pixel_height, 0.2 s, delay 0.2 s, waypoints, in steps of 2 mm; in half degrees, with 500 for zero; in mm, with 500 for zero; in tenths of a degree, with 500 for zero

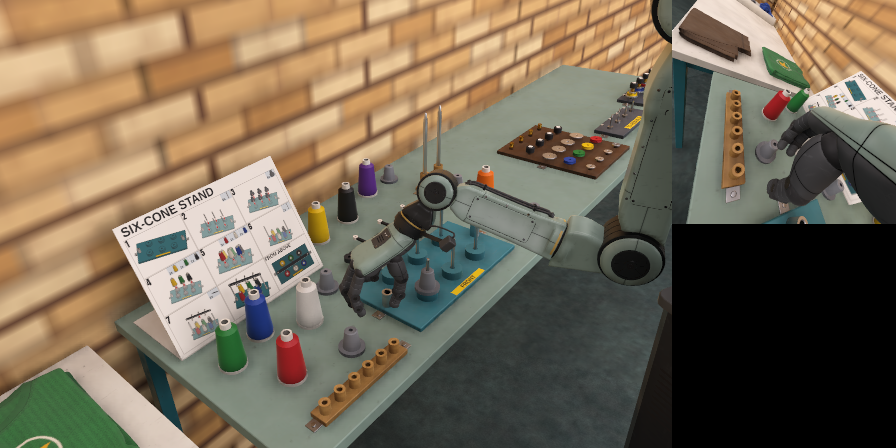R 33 749 924, -2 100 0, -98 -2 -17, 50, tips 19 21 149, 31 91 150, 8 90 150, -13 48 80. Base. Camera 1667, -3 52 86, 100 7 0

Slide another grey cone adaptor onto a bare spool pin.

R352313455500501501499t500500500i500500500m500500500r500500500 B500500500
